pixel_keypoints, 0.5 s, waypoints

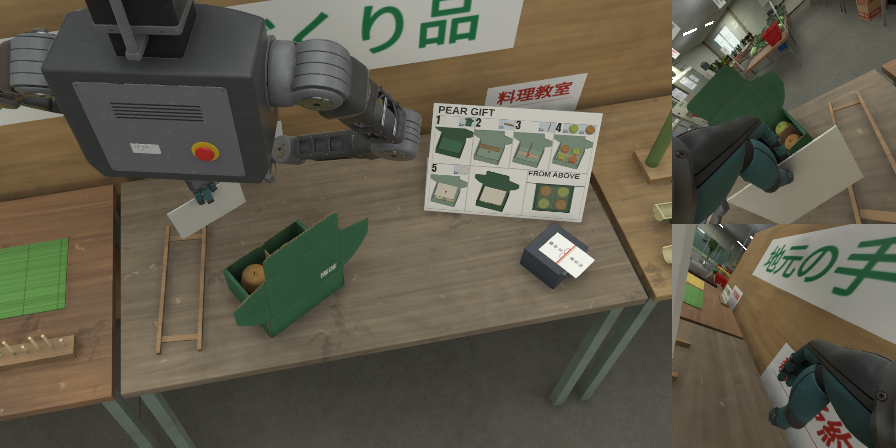R -269 -163 1887, -32 36 87, -81 -58 -6, 40, tips 15 19 125, 24 74 126, 6 75 126, -10 40 66. L -321 -65 1679, 11 49 86, -53 -70 47, 0, tips 15 -39 124, 24 -53 125, 6 -53 124, -10 -43 56. Base. Camera 2349, -4 -57 -82

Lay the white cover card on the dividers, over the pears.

R410379500411420500391399500t500500500i501500500r500500500 L370404505366457492371463495t501490496i499503499m500503499r500500500 B500500500
